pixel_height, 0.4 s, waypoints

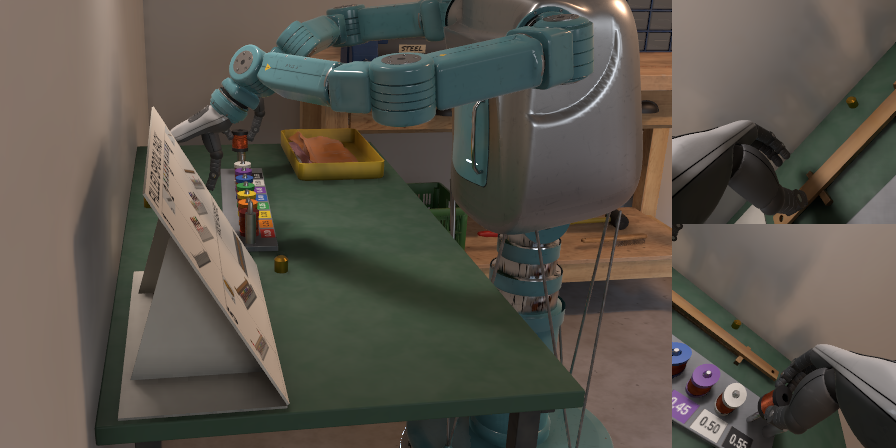R -188 429 1730, -7 100 0, -100 -7 -3, 26, tips 16 26 124, 22 66 125, 4 68 125. L -234 429 1384, -3 100 -1, 100 3 9, 48, tips 15 -16 125, 22 -78 125, 4 -78 126. Base. Camera 535, 1 34 94, 100 -3 0

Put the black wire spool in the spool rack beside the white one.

R240136099500500500485t501513496i500493498m500495498 L191181105500500500501t500500500i500500500m500500500 B500500500
